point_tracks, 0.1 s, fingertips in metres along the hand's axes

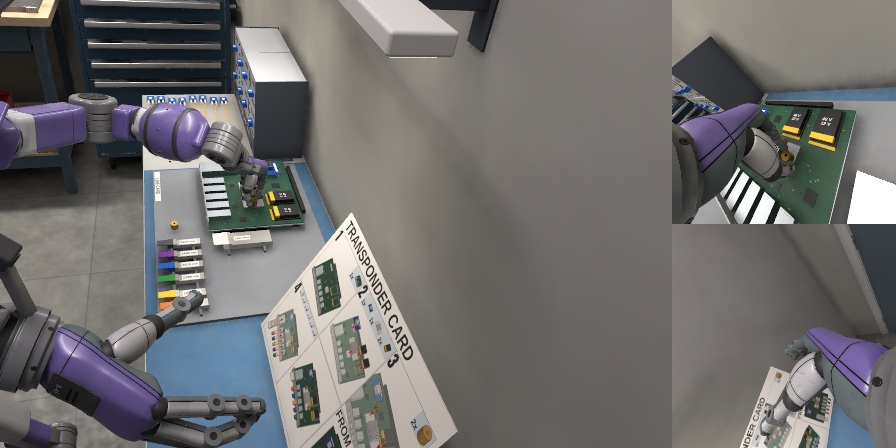R -106 118 485, 68 -12 72, 53 76 -37, 96, tips 15 -12 123, 21 106 124, 4 106 125, -13 107 122. L -197 -62 1280, -12 78 61, -41 53 -75, 8, tips 15 -30 124, 15 -64 125, 7 -43 71, -10 -40 64. Base. Camera 815, 11 -78 -61
0: (83.1, 401.0, 0.398)
1: (190.9, 300.7, 0.506)
2: (248.7, 409.8, 0.463)
3 thumb: (0.015, -0.012, 0.123)
4 index: (0.021, 0.106, 0.124)
5 middle: (0.004, 0.106, 0.125)
6 ring: (-0.013, 0.107, 0.122)
10: (253.9, 154.1, 1.206)
11: (249.7, 200.1, 1.270)
12: (255.9, 194.4, 1.291)
13 thumb: (0.015, -0.030, 0.124)
14 index: (0.015, -0.064, 0.125)
15 middle: (0.007, -0.043, 0.071)
16 ring: (-0.010, -0.040, 0.064)
base: (0.000, 0.000, 0.000)

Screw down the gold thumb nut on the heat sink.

0: (83.4, 401.3, 0.398)
1: (191.1, 300.9, 0.506)
2: (248.9, 410.0, 0.463)
10: (254.1, 154.5, 1.206)
11: (249.7, 200.4, 1.270)
12: (255.9, 194.7, 1.291)
13 thumb: (0.015, -0.031, 0.124)
15 middle: (0.006, -0.043, 0.074)
16 ring: (-0.010, -0.041, 0.065)
